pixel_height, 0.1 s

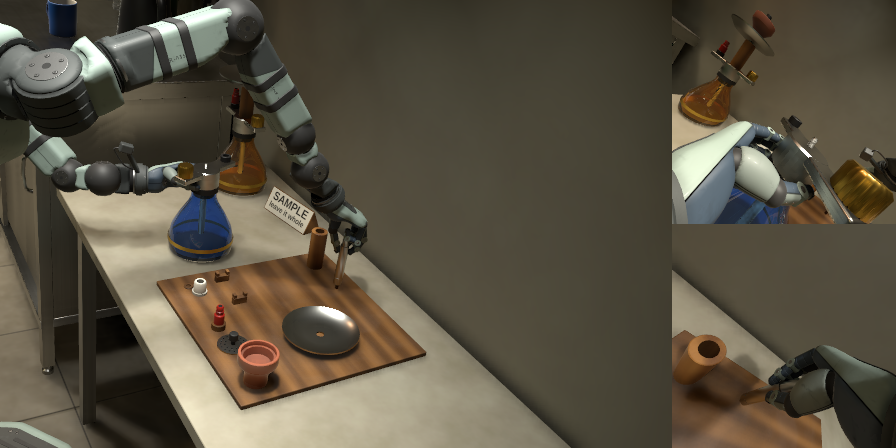R 126 728 1290, 0 100 0, 96 0 29, 7, tips 13 28 104, 21 45 105, 5 52 105, -8 34 50. L -170 678 1396, 92 0 -40, -40 1 -92, 50, tips 14 -6 104, 18 -69 106, 4 -69 105, -10 -67 102. Base. Camera 834, 7 46 88, 99 -15 0

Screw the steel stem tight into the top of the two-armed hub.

R340234131500490500493t502517494i497492497m500490496r500500499 L203183150499500502485t502463491i498519497m500512497r500505499 B500500500
